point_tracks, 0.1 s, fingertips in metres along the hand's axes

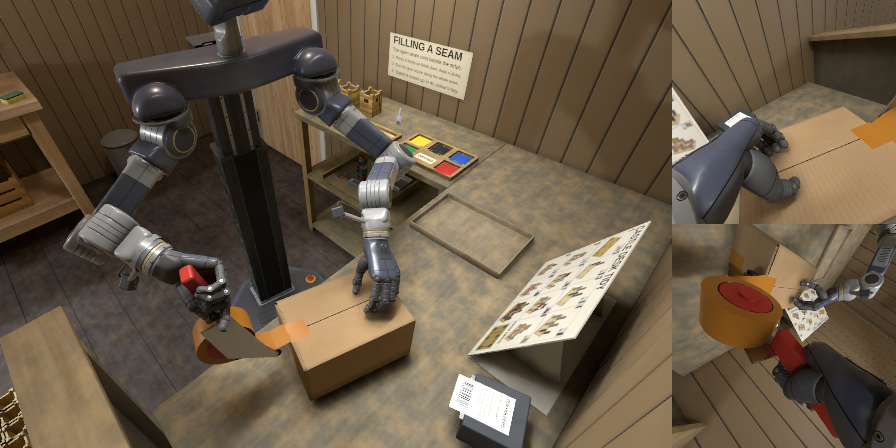R -189 159 602, 50 71 -49, 76 -9 64, 0, tips 37 71 92, 22 56 125, 6 28 78, -9 27 75, -20 28 72. L 61 168 849, -31 86 41, -42 -51 75, 47, tips 15 -16 124, 21 -78 125, 4 -78 125, -13 -79 121, -27 -81 109. Base. Camera 862, -3 -74 -67
0: (193.1, 264.6, 0.661)
1: (210.4, 324.0, 0.595)
2: (222.5, 320.7, 0.608)
3 thumb: (0.037, 0.071, 0.092)
4 index: (0.022, 0.056, 0.125)
5 middle: (0.006, 0.028, 0.078)
6 ring: (-0.009, 0.027, 0.075)
7 little: (-0.020, 0.028, 0.072)
10: (381.0, 253.6, 0.799)
11: (355.1, 287.9, 0.874)
12: (369.1, 307.5, 0.824)
13 thumb: (0.015, -0.016, 0.124)
14 index: (0.021, -0.078, 0.125)
15 middle: (0.004, -0.078, 0.125)
16 ring: (-0.013, -0.079, 0.121)
17 little: (-0.027, -0.081, 0.109)
base: (0.000, 0.000, 0.000)

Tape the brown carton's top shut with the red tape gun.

0: (173.8, 266.8, 0.657)
1: (187.3, 327.7, 0.592)
2: (200.0, 324.6, 0.604)
3 thumb: (0.034, 0.085, 0.073)
4 index: (0.022, 0.053, 0.125)
5 middle: (0.006, 0.028, 0.074)
6 ring: (-0.009, 0.026, 0.072)
7 little: (-0.017, 0.028, 0.069)
10: (366.5, 261.7, 0.793)
11: (340.9, 294.2, 0.869)
12: (353.2, 315.0, 0.819)
13 thumb: (0.015, -0.015, 0.124)
16 ring: (-0.013, -0.080, 0.123)
base: (0.004, 0.012, 0.026)
